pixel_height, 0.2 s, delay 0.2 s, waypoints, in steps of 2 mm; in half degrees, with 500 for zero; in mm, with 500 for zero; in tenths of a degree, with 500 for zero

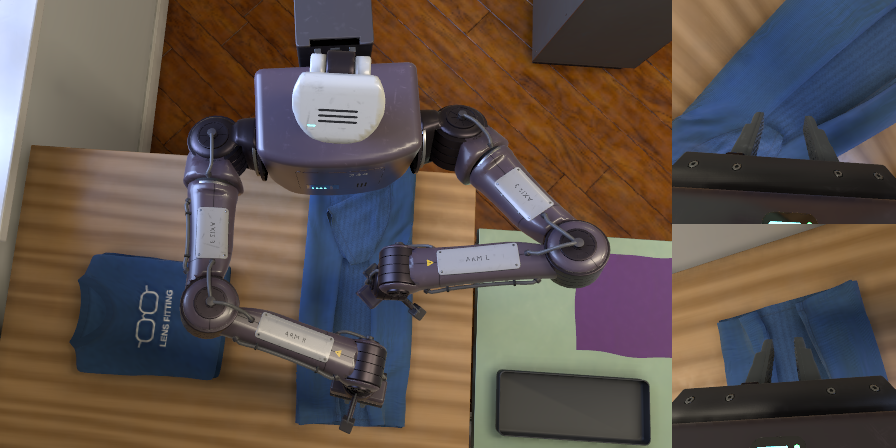R 52 1172 -228, -2 91 -42, -97 8 22, 24. L 103 1172 28, -4 100 0, -74 -3 -67, 46. Base. Camera 2074, 1 99 14, 100 -1 0

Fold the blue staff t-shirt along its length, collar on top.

R336403451509525491522 L393308451500482504500 B500500500
